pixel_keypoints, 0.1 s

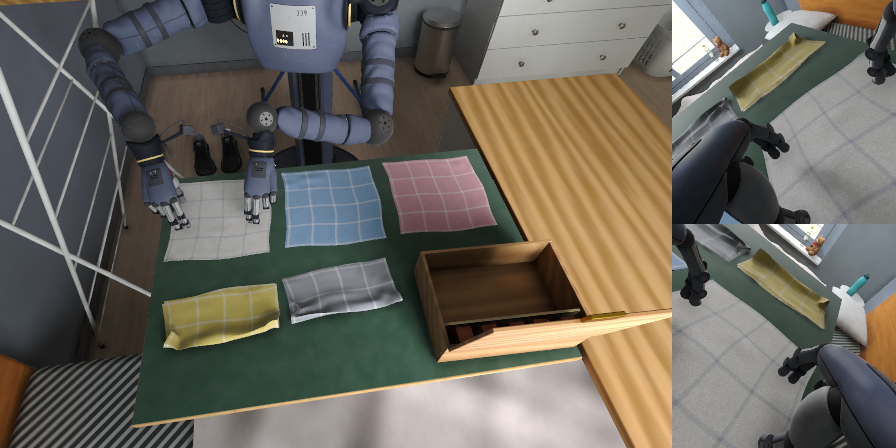R -385 -31 961, 11 57 82, 25 78 -58, 67, tips 15 6 124, 24 88 126, 6 87 125, -10 40 66, -21 39 60. L -205 -45 973, -11 59 80, -1 -81 59, 68, tips 15 -5 124, 24 -88 125, 7 -88 125, -10 -40 66, -21 -39 60. Base. Camera 799, 0 -58 -82

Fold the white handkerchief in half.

R326438511348467508348503513t500500500i500500500m500500500r500500500l501500500 L416429511422456512417498508t501500500i500500500m500500500r501500500l500500500 B500500500
